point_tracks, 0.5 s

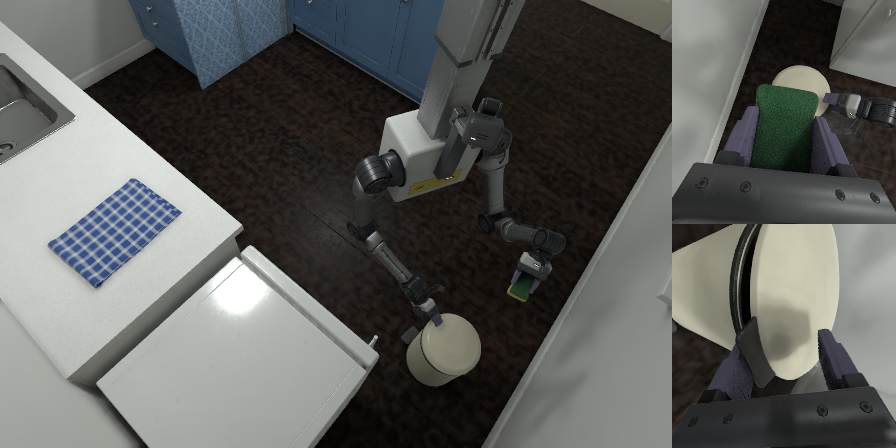R 404 402 1691, 50 83 23, 41 0 -91, 67. L 649 211 1399, -37 88 29, -84 -45 30, 52. Base. Camera 2051, 4 -49 -87
0: (418.3, 296.1, 1.663)
1: (424.9, 316.6, 1.730)
2: (438.0, 321.1, 1.651)
10: (539.9, 253.9, 1.364)
11: (511.9, 278.6, 1.410)
12: (532.2, 288.8, 1.388)
base: (0.000, 0.000, 0.000)

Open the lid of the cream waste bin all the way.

0: (432.3, 293.8, 1.549)
1: (439.3, 315.6, 1.611)
2: (449.8, 319.7, 1.557)
10: (539.9, 254.1, 1.364)
11: (512.2, 278.8, 1.409)
12: (532.0, 288.8, 1.388)
